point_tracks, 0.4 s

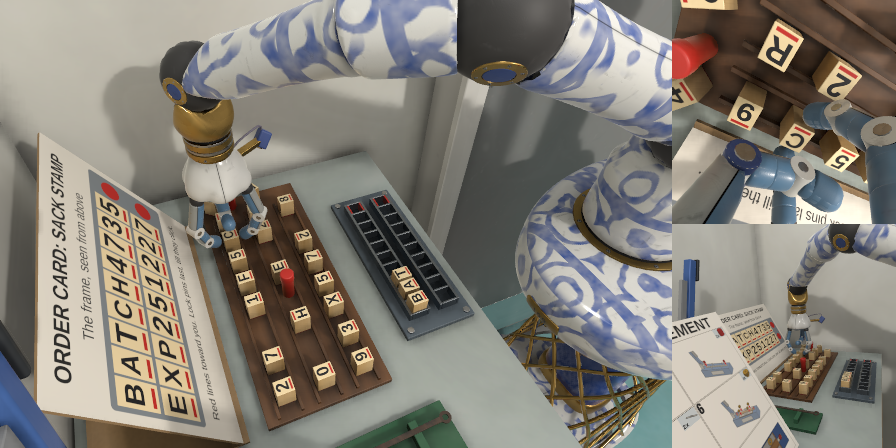R -161 7 710, -2 67 74, 38 69 -62, 36, tips 0 29 102, 21 12 146, -22 12 147. Base. Camera 568, 1 -68 -73
0: (213.8, 166.2, 0.622)
1: (222.6, 214.8, 0.728)
2: (231.7, 240.8, 0.693)
3: (0.000, 0.029, 0.102)
4: (0.021, 0.012, 0.146)
5: (-0.022, 0.012, 0.147)
base: (0.000, 0.000, 0.000)

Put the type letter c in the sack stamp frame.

0: (213.8, 166.2, 0.622)
1: (223.2, 216.5, 0.725)
2: (231.1, 239.0, 0.695)
3: (0.000, 0.028, 0.102)
4: (0.016, 0.009, 0.147)
5: (-0.017, 0.009, 0.147)
